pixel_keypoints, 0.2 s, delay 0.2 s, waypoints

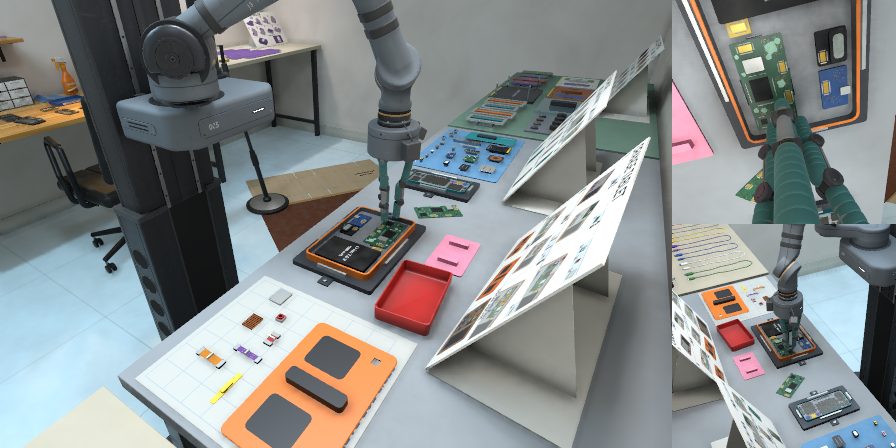R 115 -27 873, 2 85 52, -100 -2 6, 19. Base. Camera 488, -2 -85 -52

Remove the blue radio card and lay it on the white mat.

R554400494556478495546477494 B500499500
